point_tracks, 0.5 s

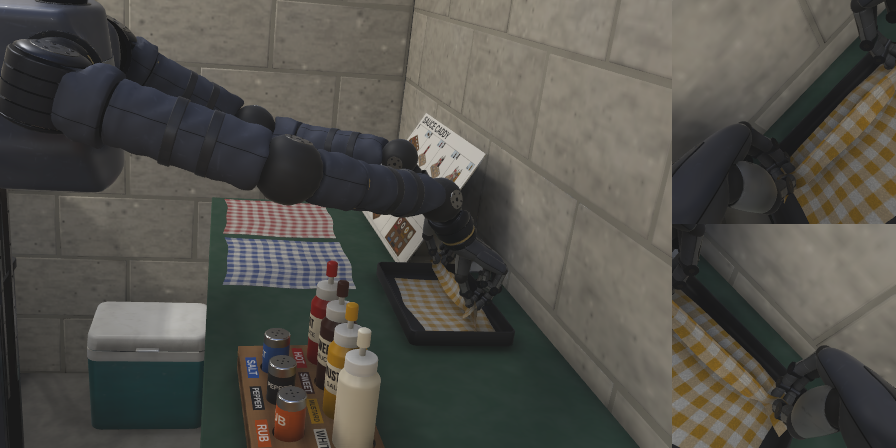R 241 137 1323, -10 94 32, 94 -2 35, 0, tips 16 44 122, 23 56 125, 6 56 124, -10 43 56, -22 42 51. L 207 70 1510, -10 94 32, -99 -12 4, 0, tips 17 -45 122, 21 -59 125, 4 -57 125, -13 -54 121, -28 -56 109. Base. Camera 605, 9 -94 -33
0: (482.1, 237.2, 1.284)
1: (465.9, 300.7, 1.319)
2: (475.7, 300.1, 1.326)
3: (0.016, 0.044, 0.122)
4: (0.023, 0.056, 0.125)
5: (0.006, 0.056, 0.124)
6: (-0.010, 0.043, 0.056)
7: (-0.022, 0.042, 0.051)
10: (446.2, 201.2, 1.471)
11: (432.4, 256.9, 1.510)
12: (442.3, 258.1, 1.509)
13: (0.017, -0.045, 0.122)
14: (0.021, -0.059, 0.125)
15: (0.004, -0.057, 0.125)
16: (-0.013, -0.054, 0.121)
17: (-0.028, -0.056, 0.109)
base: (0.000, 0.000, 0.000)

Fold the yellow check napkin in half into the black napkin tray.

0: (473.5, 243.5, 1.287)
1: (454.9, 306.7, 1.319)
2: (464.7, 306.6, 1.327)
3: (0.017, 0.056, 0.117)
4: (0.022, 0.049, 0.122)
5: (0.006, 0.050, 0.121)
10: (438.7, 207.2, 1.472)
11: (422.2, 262.0, 1.512)
12: (431.9, 263.7, 1.511)
13: (0.017, -0.059, 0.115)
14: (0.020, -0.049, 0.121)
15: (0.004, -0.053, 0.123)
